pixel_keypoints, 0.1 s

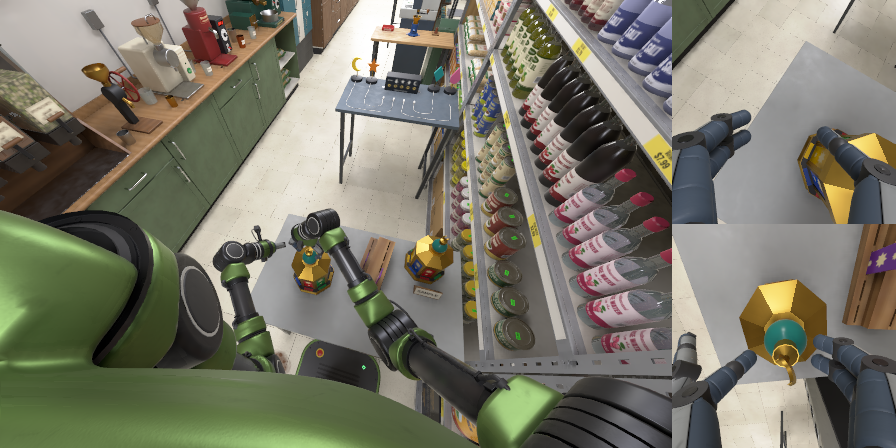R -104 102 838, 0 55 84, 96 23 -16, 58, tips 0 -38 145, 12 39 146, -12 36 147. L -263 91 888, -9 3 100, 98 -18 9, 69, tips 0 44 145, 12 -43 147, -12 -43 146. Base. Camera 1006, 0 -54 -84

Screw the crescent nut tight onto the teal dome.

R468506456460527464483537461t500499500i500499501m500501500 L426536500445530501420536499i500499500m500500500 B500500500
